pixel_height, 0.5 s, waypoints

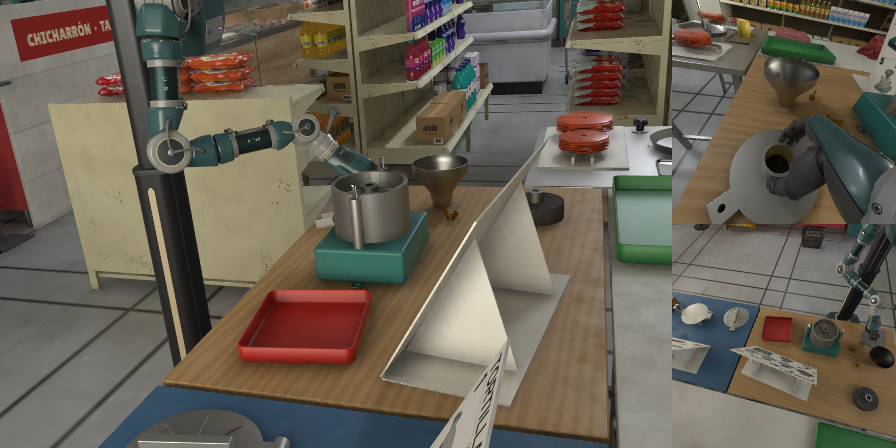R 31 549 1671, 27 89 36, 81 -1 -59, 53, tips 16 12 125, 24 81 125, 6 80 126, -10 43 56, -22 41 51. Base. Camera 588, -3 36 93, 100 9 0

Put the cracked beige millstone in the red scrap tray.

R367175070500500500528t499487500i499514500m500514500r500497508l500499504 B500500500
